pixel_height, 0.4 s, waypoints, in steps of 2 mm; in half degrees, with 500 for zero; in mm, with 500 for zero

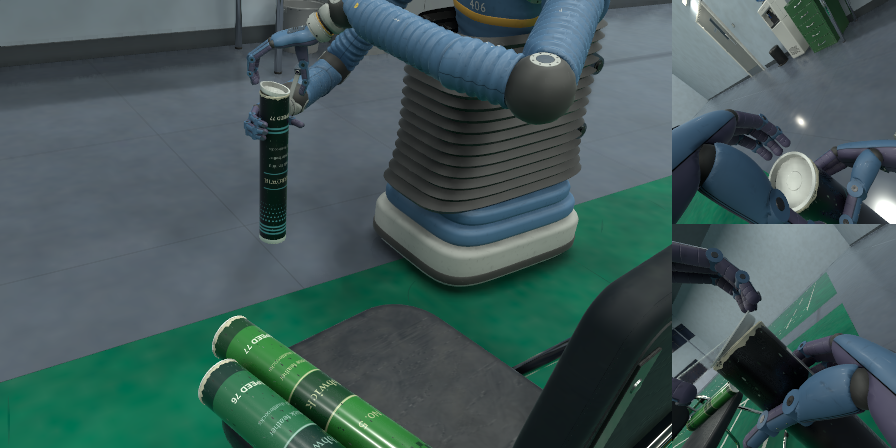R -87 581 1437, 38 -1 -93, -93 -1 -38, 70, tips 16 -2 144, 22 84 143, 5 83 143, -10 86 139. L -95 487 1456, -20 98 8, 98 21 -3, 91, tips 15 12 141, 23 -95 142, 6 -93 142, -10 -96 137. Camera 1080, 3 50 86, 100 -7 0

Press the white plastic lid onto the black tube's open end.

R281125249500500500485t500520503i499484498m500492498r500497500 L278082297500500500501t500500500i500500501m500499500r500500500
